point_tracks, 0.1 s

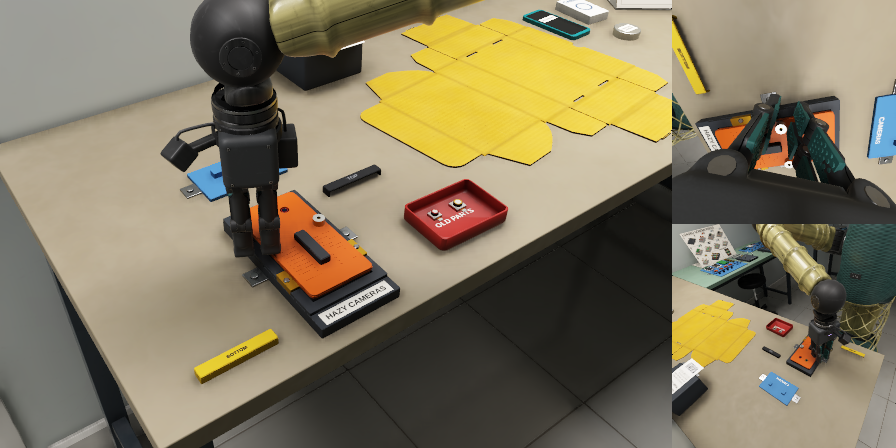R -90 9 747, -1 77 64, -15 -63 76, 21. Base. Camera 536, 1 -77 -64
0: (247.1, 140.7, 0.671)
1: (256.1, 242.8, 0.732)
2: (254.1, 219.4, 0.763)
base: (0.000, 0.000, 0.000)

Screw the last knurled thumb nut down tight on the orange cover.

0: (249.1, 143.9, 0.665)
1: (266.0, 244.5, 0.729)
2: (248.3, 224.6, 0.755)
